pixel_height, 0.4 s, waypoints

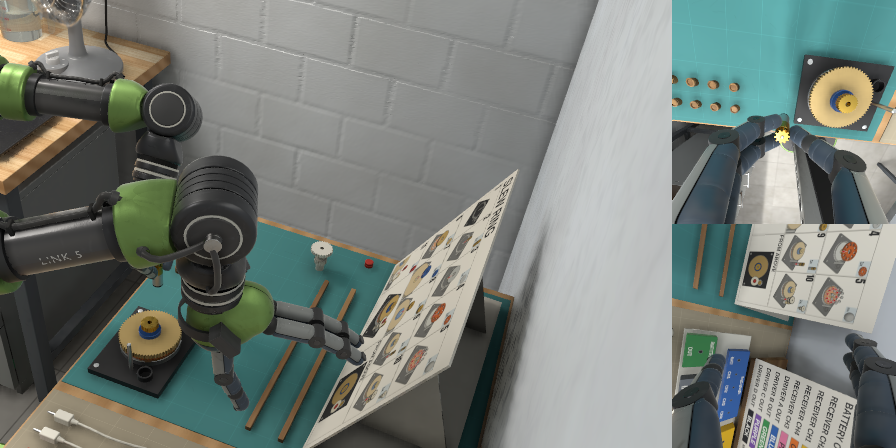R 23 620 512, 62 78 5, 78 -62 5, 126, tips 0 -75 146, 12 74 147, -12 74 147. L -187 763 819, 1 100 1, -31 1 -95, 7, tips 0 14 145, 12 -11 147, -12 -9 147. Camera 854, 7 62 78, 99 -11 0

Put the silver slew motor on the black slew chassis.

R293373234i500500500m500500500 L141323100499525500493t500495499i500504498m500503499
